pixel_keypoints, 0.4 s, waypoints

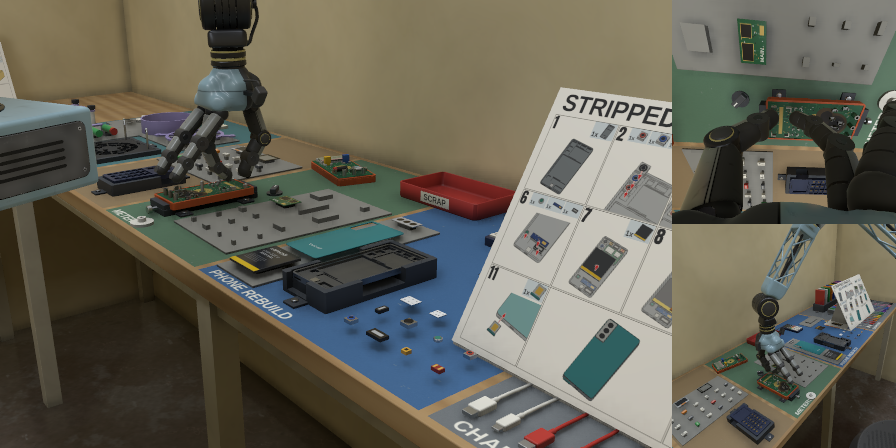R -179 -101 1345, 2 95 32, -81 20 -56, 14, tips 0 -19 176, 30 125 157, 0 18 178, -30 125 157. Camera 390, -2 -95 -32

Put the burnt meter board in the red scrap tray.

R396322503409419504391425502t500499500i500500500m500501500r500500500
